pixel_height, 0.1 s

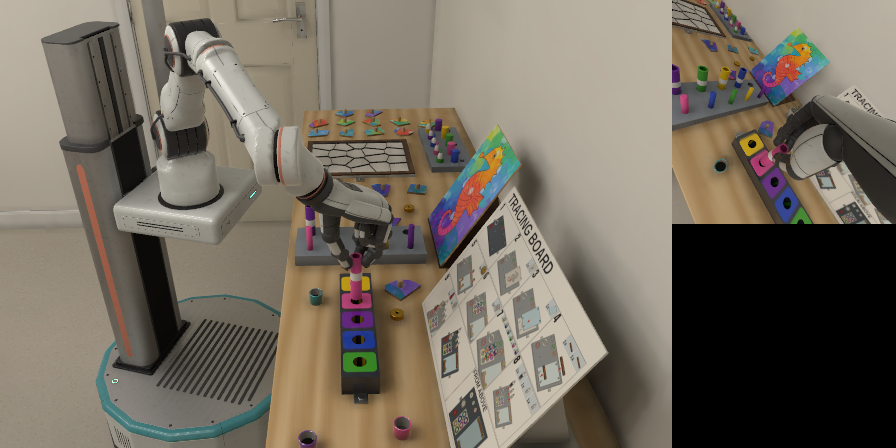R 21 625 913, 3 100 3, 86 -5 50, 11, tips 21 50 176, 34 82 178, 9 83 178, -14 61 80, -31 59 73. Base. Camera 766, -1 52 86, 100 2 0

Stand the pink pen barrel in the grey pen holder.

R354259135501500500489t503525490i497488495m499487494r500500500l501500500 B500500500
